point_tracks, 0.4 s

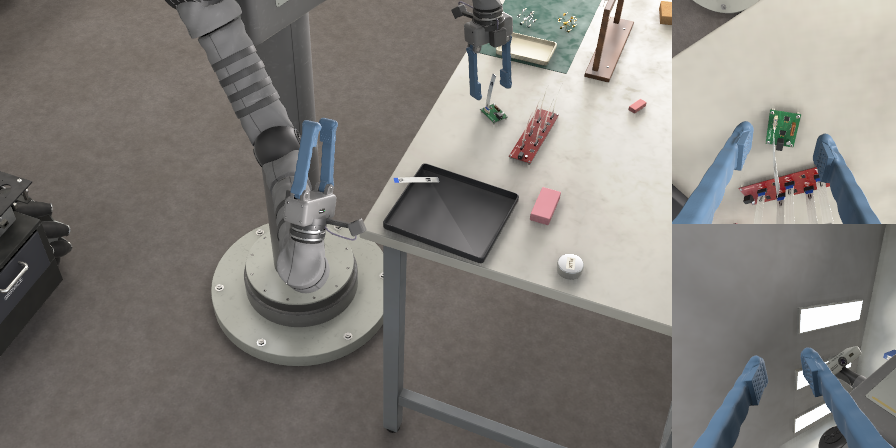R -28 -162 1613, 12 -96 -27, 53 -17 83, 36. L 347 -309 2122, 13 80 59, 88 -36 30, 64. Camera 2217, -4 -68 -73
0: (310.6, 196.0, 1.645)
1: (309.5, 129.5, 1.589)
2: (327.5, 126.7, 1.636)
10: (487.9, 36.2, 2.052)
11: (505.3, 79.2, 2.135)
12: (474.2, 91.2, 2.110)

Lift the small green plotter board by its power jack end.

0: (310.6, 195.9, 1.645)
1: (309.5, 129.4, 1.589)
2: (327.5, 126.6, 1.636)
10: (489.9, 42.1, 2.053)
11: (507.5, 84.7, 2.136)
12: (476.5, 96.9, 2.111)
